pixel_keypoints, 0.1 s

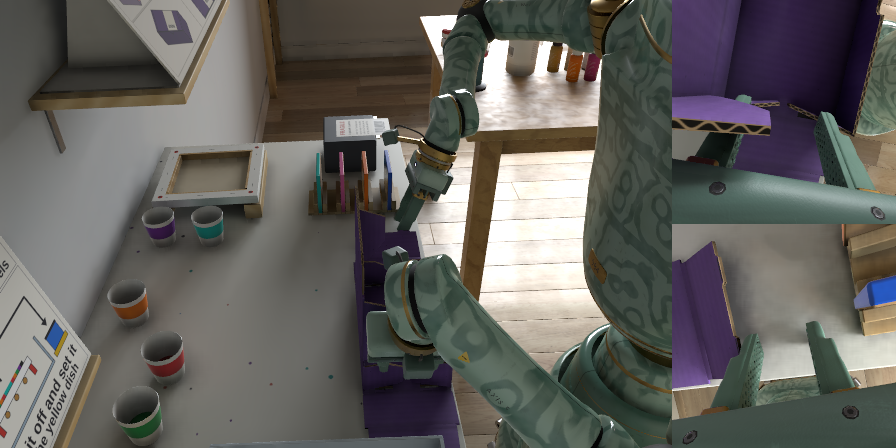R 123 -6 1059, -37 85 39, -1 -42 91, 36. L 94 177 750, 2 50 86, 100 -3 -1, 53. Base. Camera 1456, -4 -80 -60

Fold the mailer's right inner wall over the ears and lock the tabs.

R594411494567510487564494484 L578662513601708509542712510 B500500500
